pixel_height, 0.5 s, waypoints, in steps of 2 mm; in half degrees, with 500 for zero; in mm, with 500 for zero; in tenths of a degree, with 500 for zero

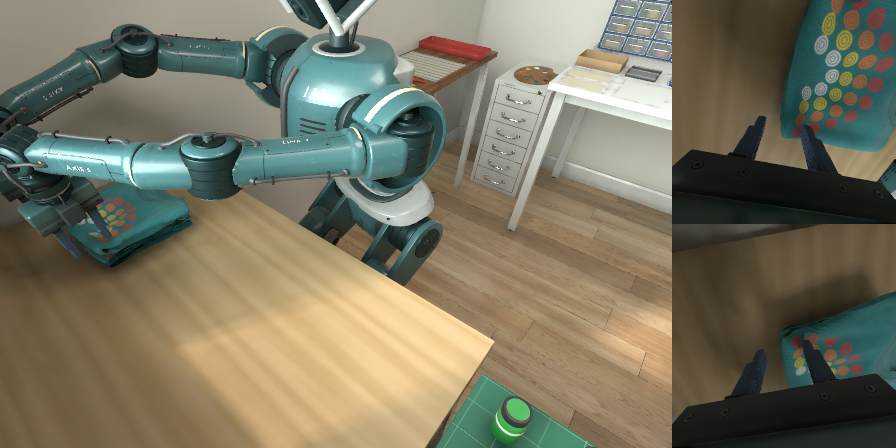R -583 524 669, 6 99 10, 62 -12 77, 50. L -467 525 572, 7 99 10, 62 -12 77, 50. Base. Camera 1390, 0 64 77, 100 0 0

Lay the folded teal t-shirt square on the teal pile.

R040193455492500507500 L076224454491500507500 B500500500
